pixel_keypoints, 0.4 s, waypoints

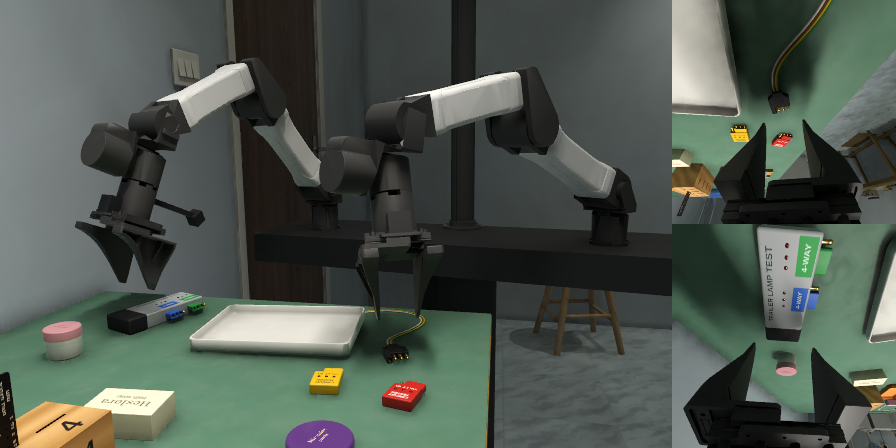R -316 88 878, -21 96 -17, 80 7 -59, 75. L 82 115 730, 7 97 -24, 100 -6 4, 49. Camera 293, -3 -99 -16

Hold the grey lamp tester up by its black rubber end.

R319479494282582494317593494 L551497500587624500532630500
